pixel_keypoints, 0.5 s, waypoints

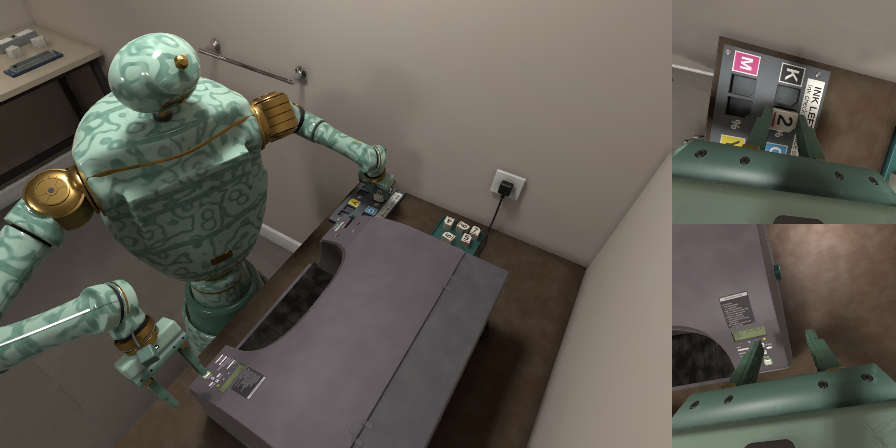R -278 298 780, 46 78 43, -55 62 -55, 60. L 151 -105 1433, 22 42 88, 83 40 -39, 33. Base. Camera 1041, -2 -67 -74

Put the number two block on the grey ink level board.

R308674499366712500334765500 L538429509549459509537453506 B501500500
